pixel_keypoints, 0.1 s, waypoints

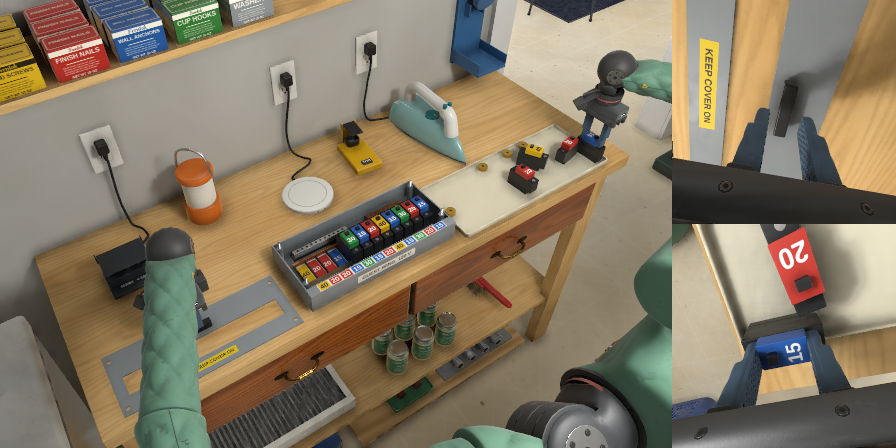R 689 -231 1588, 3 70 72, -55 -59 59, 41. L -296 194 1235, 3 69 72, -53 -60 60, 28. Base. Camera 1066, -3 -69 -72

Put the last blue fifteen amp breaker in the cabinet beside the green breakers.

R773291478767357481751343478 L346583500354624500362649500 B500500500
